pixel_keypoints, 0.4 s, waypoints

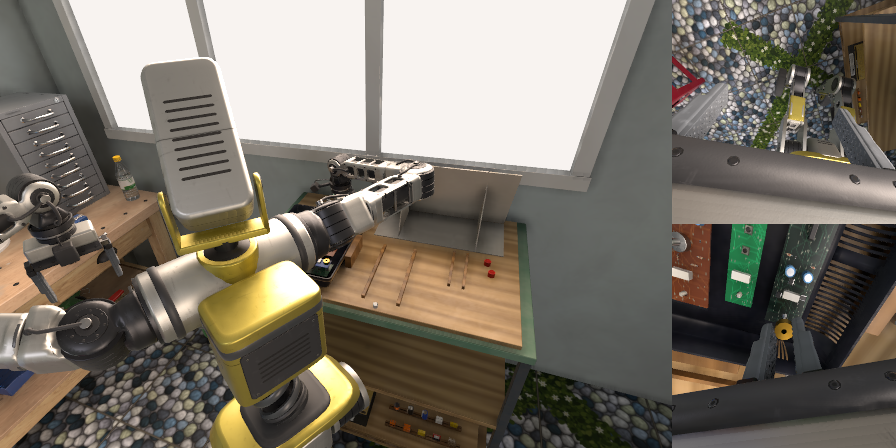R 21 -10 1253, 5 83 56, -16 -54 82, 18. L -513 120 750, 5 83 56, 79 -37 48, 110. Base. Camera 768, -5 -83 -56

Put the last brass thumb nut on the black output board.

R504455509506503512504498505 L223515499285565499214607499 B500500500
